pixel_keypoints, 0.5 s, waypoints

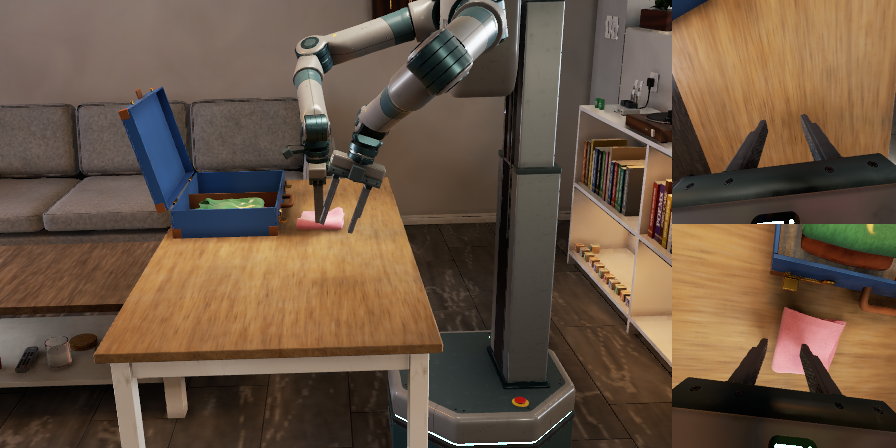R -48 -31 2140, 3 89 45, -2 -45 89, 58. L 3 -2 1791, -32 90 29, 95 30 11, 60. Base. Camera 701, -2 -95 -32

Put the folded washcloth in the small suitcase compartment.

R482443500484508501483490500 L516429500 B500500500
